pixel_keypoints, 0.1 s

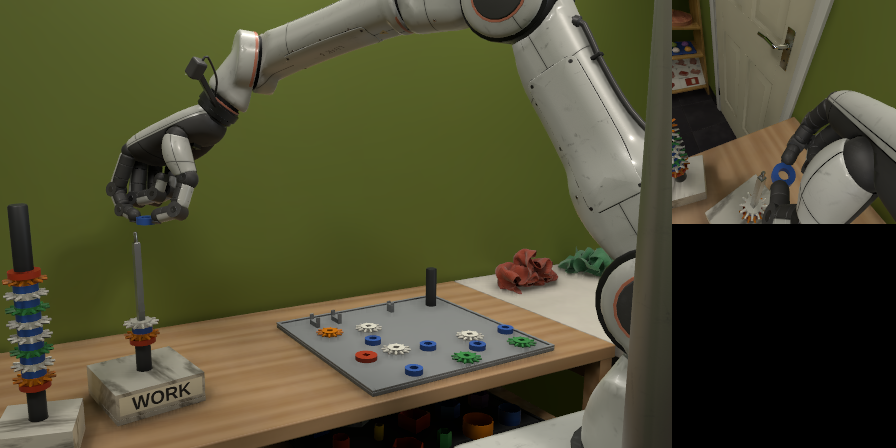R -284 1 993, -13 98 -14, -90 -6 42, 12, tips 25 42 155, 25 87 157, 9 62 96, -14 58 85, -31 57 77. Base. Camera 448, -1 -98 -19

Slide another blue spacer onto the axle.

R316384490310502492299501488t501504499i500497498m500500500r500501500l500500500 B500500500
